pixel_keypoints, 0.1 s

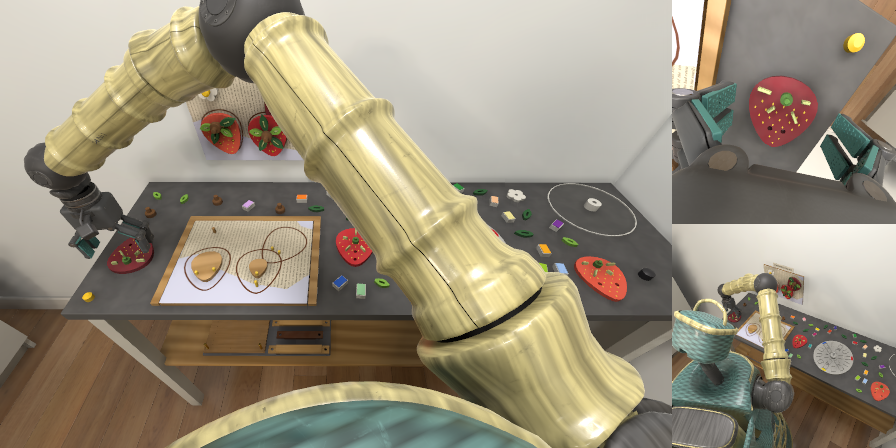R -504 56 728, 1 70 71, -99 10 -8, 112. Base. Head -22 46. Camera 611, 0 -69 -72

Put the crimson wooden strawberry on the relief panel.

R258480502315530502258539503 B500500500 E500500
